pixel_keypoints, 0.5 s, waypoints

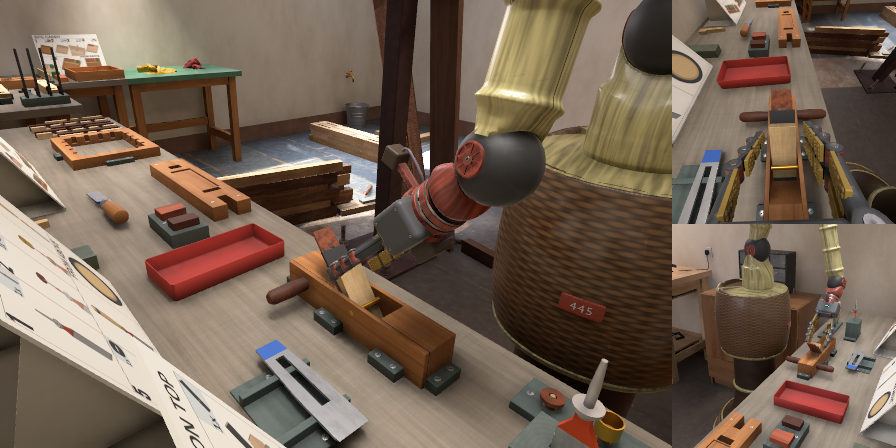R 30 56 644, -46 41 79, 77 -27 58, 62. Camera 1209, 2 -90 -43

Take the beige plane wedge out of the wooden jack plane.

R564512512504567524530550497
